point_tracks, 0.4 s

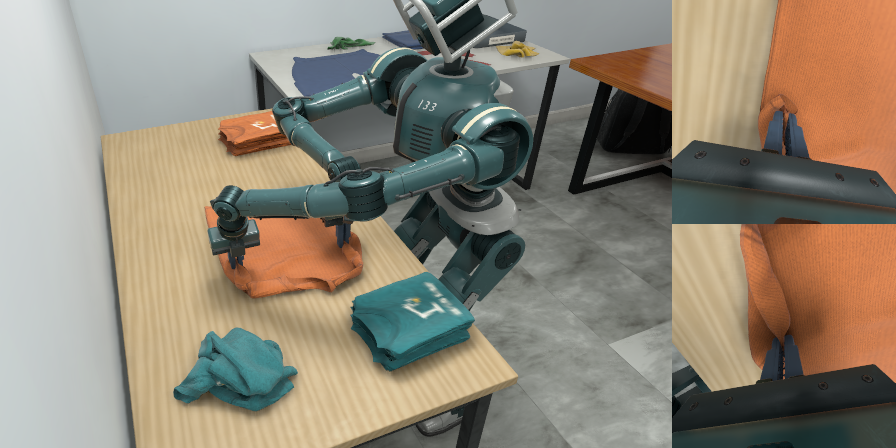R 18 45 1367, 0 82 58, -93 20 -29, 4. L -243 94 1294, -8 67 74, 94 -20 29, 6. Base. Camera 1619, 0 -82 -57
0: (342.5, 201.5, 1.298)
1: (346.3, 239.6, 1.371)
2: (337.6, 241.6, 1.364)
10: (232.4, 229.3, 1.205)
11: (240.7, 260.3, 1.298)
12: (230.1, 262.7, 1.290)
base: (0.000, 0.000, 0.000)

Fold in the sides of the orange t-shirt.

0: (345.3, 194.7, 1.287)
1: (350.9, 232.8, 1.361)
2: (343.3, 234.8, 1.355)
10: (232.1, 223.8, 1.193)
11: (235.8, 256.9, 1.282)
12: (224.8, 258.5, 1.273)
